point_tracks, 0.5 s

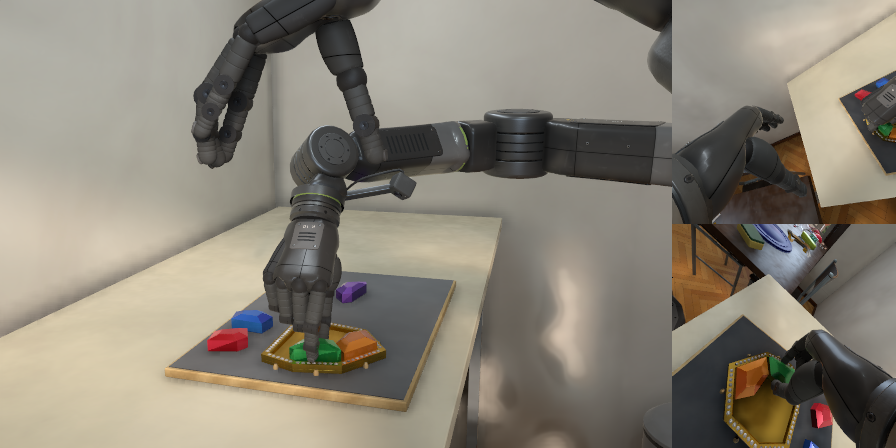R -21 135 707, 1 98 22, -21 21 -95, 16, tips 16 26 124, 15 69 125, 6 45 63, -10 43 56, -22 42 51. L -30 -57 463, 1 98 21, 99 2 -13, 96, tips 15 12 123, 21 -106 124, 4 -106 125, -13 -107 122, -28 -104 102. Camera 321, -1 -98 -22
0: (314.6, 238.8, 0.681)
1: (320.0, 334.4, 0.724)
2: (312.4, 346.8, 0.690)
3: (0.016, 0.026, 0.124)
4: (0.015, 0.069, 0.125)
5: (0.006, 0.045, 0.063)
6: (-0.010, 0.043, 0.056)
7: (-0.022, 0.042, 0.051)
10: (291.0, -23.0, 0.437)
11: (372.8, 146.8, 0.455)
12: (220.8, 147.0, 0.471)
13: (0.015, 0.012, 0.123)
14: (0.021, -0.106, 0.124)
15: (0.004, -0.106, 0.125)
16: (-0.013, -0.107, 0.122)
17: (-0.028, -0.104, 0.102)

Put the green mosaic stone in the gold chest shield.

0: (314.6, 238.6, 0.681)
1: (320.6, 333.3, 0.727)
2: (311.7, 347.8, 0.687)
3: (0.015, 0.021, 0.124)
4: (0.015, 0.073, 0.125)
5: (0.006, 0.045, 0.062)
6: (-0.010, 0.044, 0.055)
10: (291.1, -23.0, 0.437)
11: (372.8, 146.8, 0.455)
12: (220.9, 146.9, 0.471)
